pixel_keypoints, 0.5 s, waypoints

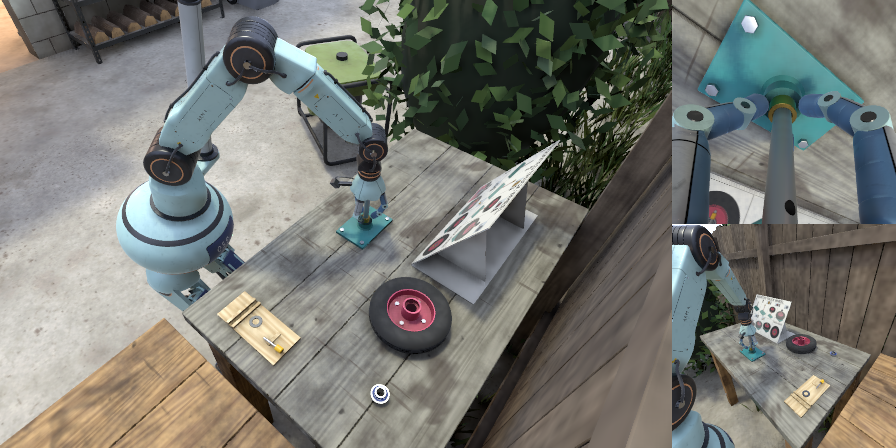R 86 -29 1201, -1 68 73, 53 -62 58, 30, tips 0 -23 146, 20 11 146, -19 11 146. Base. Camera 1769, 2 -67 -74

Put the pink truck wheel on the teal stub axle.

R534398439524462436537438450t500485500i513508501m486508500
